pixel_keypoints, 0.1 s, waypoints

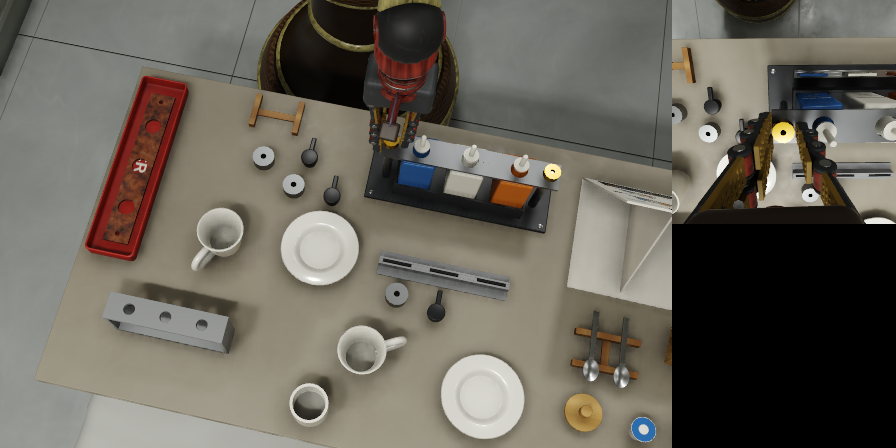R 84 -132 1186, 0 34 94, 98 17 -6, 25. Camera 1221, 0 -34 -94

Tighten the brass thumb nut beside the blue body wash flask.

R561307500543363500567370500
